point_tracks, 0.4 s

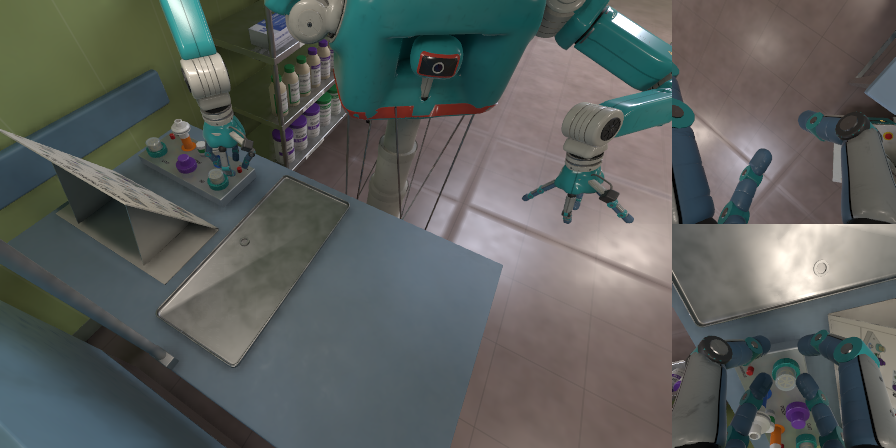R -240 -140 749, -3 59 80, -100 0 -3, 34, tips 0 -24 123, 24 0 123, 0 24 123, -23 0 123. L 534 -28 724, 28 74 61, -66 61 -43, 36, tips 0 25 124, 96 0 108, 0 -24 123, -96 0 108. Base. Camera 1578, 3 -59 -81
0: (219.0, 119.3, 0.652)
1: (244.4, 163.2, 0.750)
2: (220.9, 163.0, 0.748)
3: (0.000, -0.024, 0.123)
4: (0.024, 0.000, 0.123)
5: (0.000, 0.024, 0.123)
6: (-0.023, 0.000, 0.123)
10: (580.7, 165.8, 0.650)
11: (566.5, 218.2, 0.712)
12: (574.9, 203.5, 0.736)
13: (0.000, 0.025, 0.124)
14: (0.096, 0.000, 0.108)
15: (0.000, -0.024, 0.123)
16: (-0.096, 0.000, 0.108)
base: (0.000, 0.000, 0.000)

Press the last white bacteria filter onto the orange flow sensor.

done
